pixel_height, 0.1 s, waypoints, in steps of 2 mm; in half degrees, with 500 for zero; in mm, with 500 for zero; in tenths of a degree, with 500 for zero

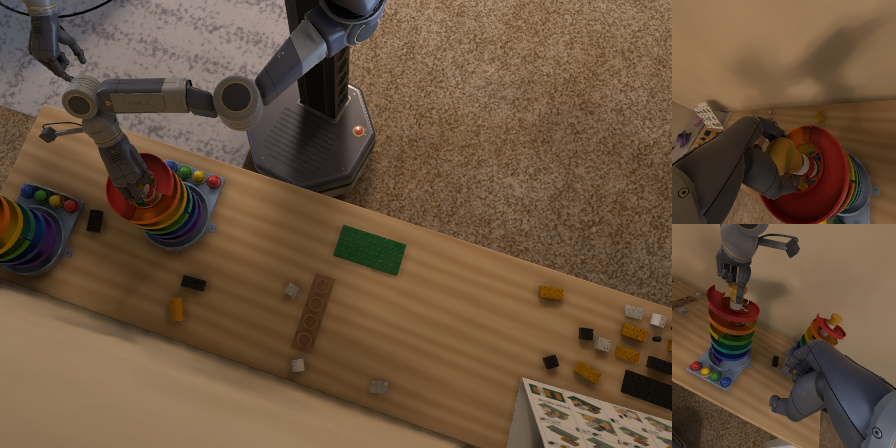R -613 1160 629, 23 96 -15, -28 -8 -96, 23, tips 15 21 124, 15 73 125, 6 44 74, -10 40 66, -22 39 60. L -466 1183 358, 0 100 0, -38 0 92, 47, tips 15 -16 125, 24 -78 126, 6 -78 125, -10 -40 66, -21 -39 59. Base. Camera 2250, 0 98 21, 100 0 0

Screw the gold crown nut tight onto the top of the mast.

R076068545500500501499t500500500i500499500m500500499r500500500l500500500 L133181534500502500501t500500500i500500500m500500500r500500501l500500500 B500500500
